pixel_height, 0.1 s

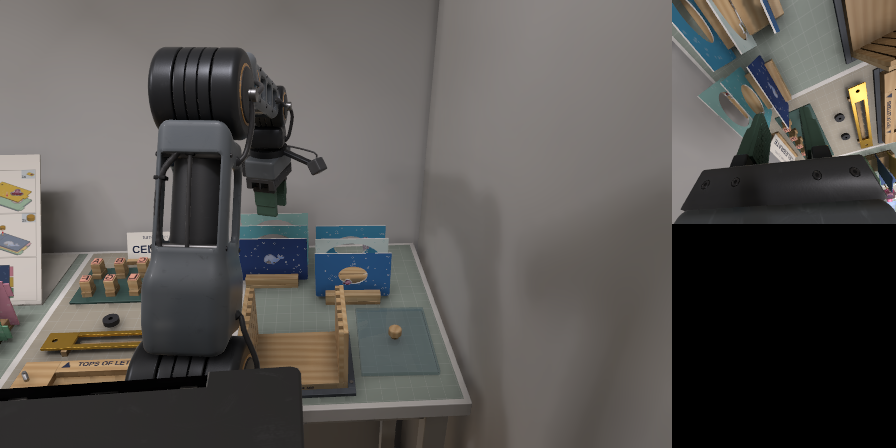R -122 429 873, 0 100 0, -25 0 -97, 37. Camera 632, 0 48 88, 100 0 0

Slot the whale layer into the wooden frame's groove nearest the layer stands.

R268212172501472500473
